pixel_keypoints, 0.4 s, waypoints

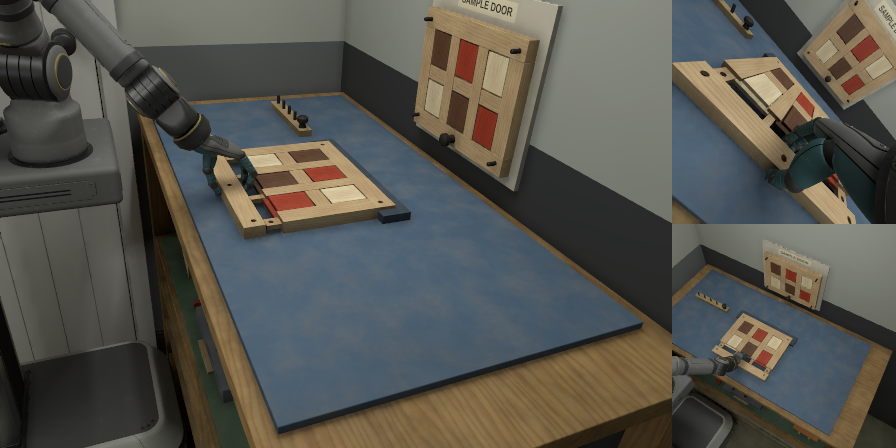R -193 -63 1007, -3 86 51, 92 -17 35, 30, tips 13 23 104, 18 66 105, 4 67 105. Base. Camera 482, 6 -87 -49

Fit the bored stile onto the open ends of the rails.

R383350497376450499407439500t500497500i500503500m500503500 B500500500
